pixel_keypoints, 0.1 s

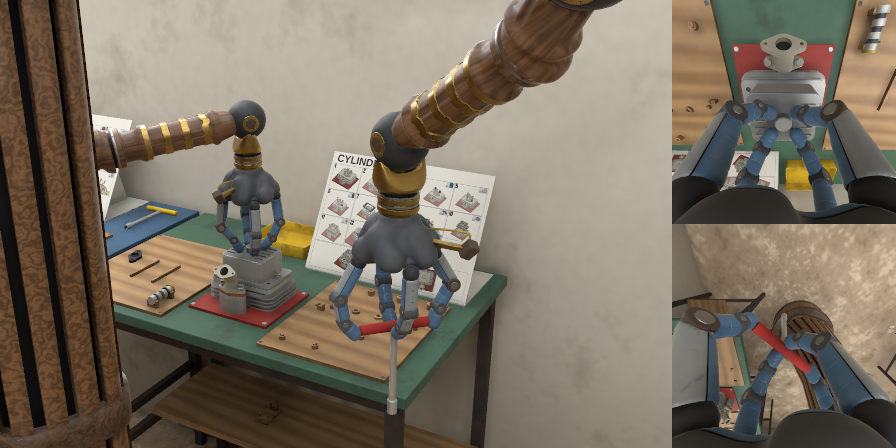R 87 150 1180, 0 93 36, -96 10 -26, 103, tips 0 -61 178, 14 -1 178, 0 61 178, -13 0 178. L -188 44 1756, 0 93 36, -96 10 -26, 33, tips 0 26 179, 27 0 179, 0 -27 179, -27 0 179. Base. Camera 807, 0 -93 -36

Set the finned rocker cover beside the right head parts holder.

R559537500591639498523655502t501529492i464500472m503459486r531500476 L413452500409529502421527498t500488500i488500500m500512500r512500500 B500500500
